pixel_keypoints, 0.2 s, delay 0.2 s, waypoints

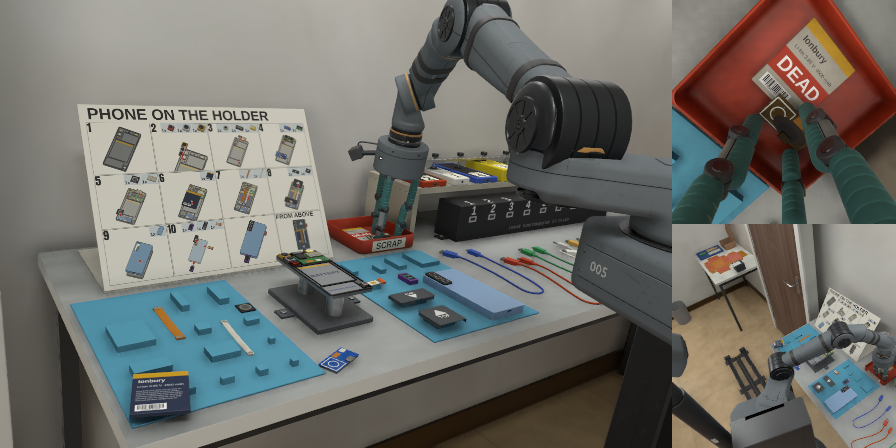R 99 20 1204, -16 89 42, -54 -43 72, 41. Base. Camera 390, 10 -95 -30

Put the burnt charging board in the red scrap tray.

R558435500556525498537504502 B500500500
